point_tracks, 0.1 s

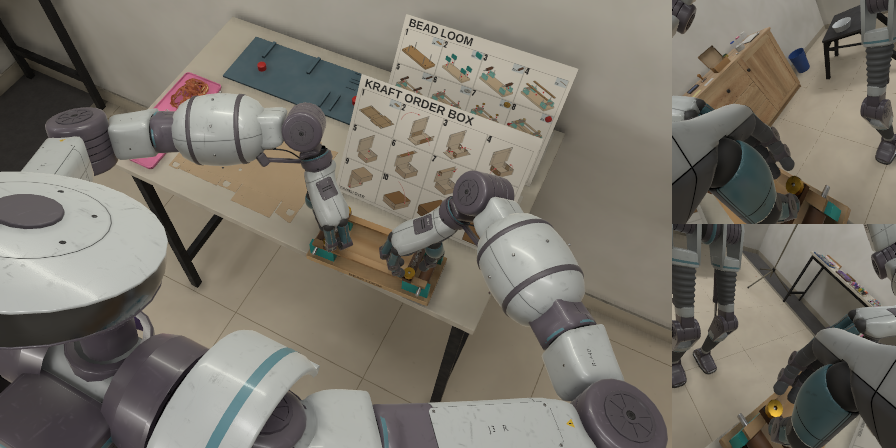R 159 86 1291, 4 52 85, -100 3 4, 29, tips 22 34 153, 34 83 155, 9 83 154. L -15 20 1341, 5 53 85, -48 -73 48, 30, tips 21 -33 153, 34 -83 155, 9 -83 154. Base. Camera 2068, -5 -53 -85
0: (414.8, 234.9, 1.188)
1: (422.7, 263.8, 1.290)
2: (399.4, 264.3, 1.291)
3: (0.022, 0.034, 0.153)
4: (0.034, 0.083, 0.155)
5: (0.009, 0.083, 0.154)
10: (324.7, 201.6, 1.239)
11: (322.7, 223.9, 1.353)
12: (333.5, 240.9, 1.329)
13: (0.021, -0.033, 0.153)
14: (0.034, -0.083, 0.155)
15: (0.009, -0.083, 0.154)
base: (0.000, 0.000, 0.000)

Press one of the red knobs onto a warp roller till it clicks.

0: (414.9, 235.2, 1.189)
1: (422.8, 264.0, 1.290)
2: (399.3, 264.6, 1.292)
3: (0.021, 0.034, 0.153)
5: (0.009, 0.083, 0.155)
10: (324.7, 201.6, 1.240)
11: (322.7, 224.0, 1.353)
12: (333.5, 240.9, 1.329)
14: (0.034, -0.083, 0.154)
